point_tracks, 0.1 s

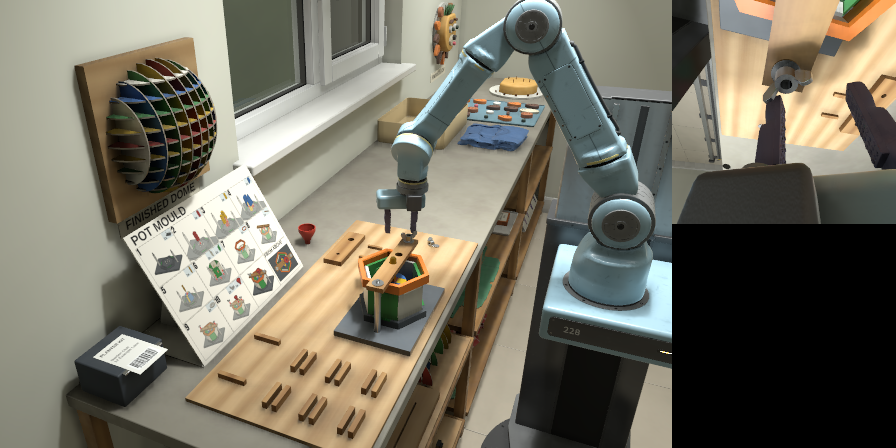R 169 6 1326, 2 89 45, -100 2 -1, 46. Base. Camera 784, -2 -89 -45
0: (411.8, 176.5, 1.272)
1: (424.1, 225.4, 1.326)
2: (395.1, 226.0, 1.326)
base: (0.000, 0.000, 0.000)

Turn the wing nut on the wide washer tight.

0: (414.2, 180.7, 1.254)
1: (427.2, 230.3, 1.306)
2: (397.6, 230.3, 1.310)
